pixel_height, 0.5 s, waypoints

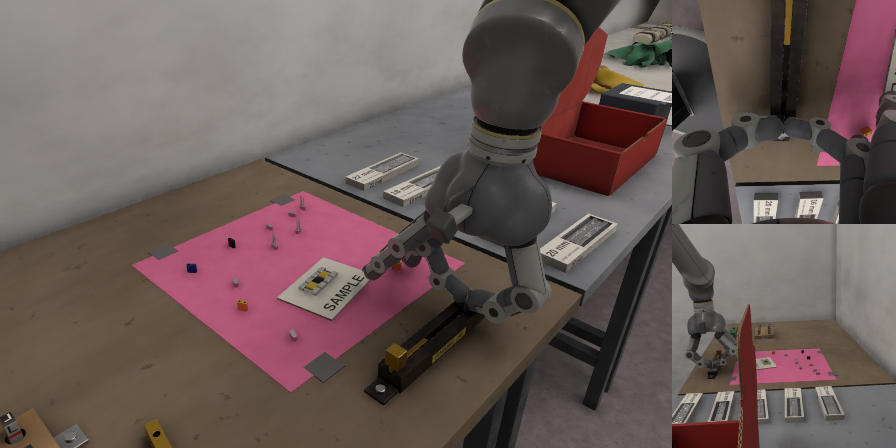R 141 356 456, -4 100 4, -72 -6 69, 0, tips 0 -13 157, 30 108 170, 0 9 160, -30 96 176. Base. Camera 379, 0 49 87, 100 0 0

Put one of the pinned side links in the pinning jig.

R466301023500500500516t500491501i500512490m500507500r500519489 B500500500
